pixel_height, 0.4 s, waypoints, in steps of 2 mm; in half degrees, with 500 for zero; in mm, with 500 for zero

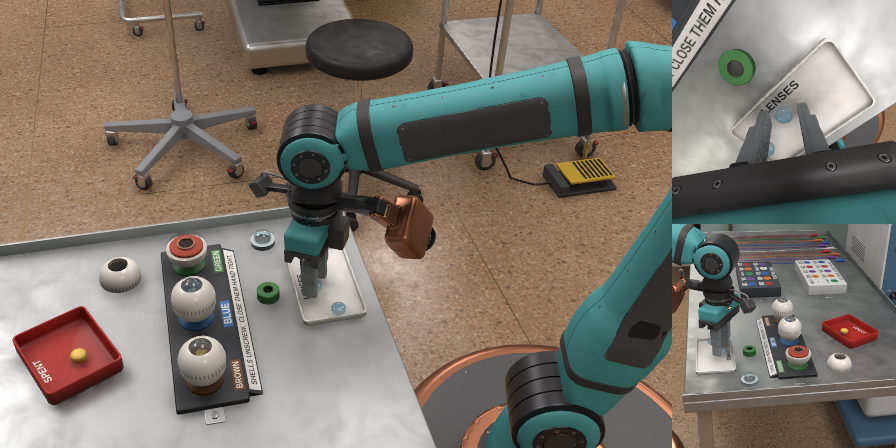R -20 773 827, 0 100 0, 30 0 95, 31. Camera 1655, 1 63 78, 100 -1 0

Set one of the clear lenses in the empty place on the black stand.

R314279441500500500485
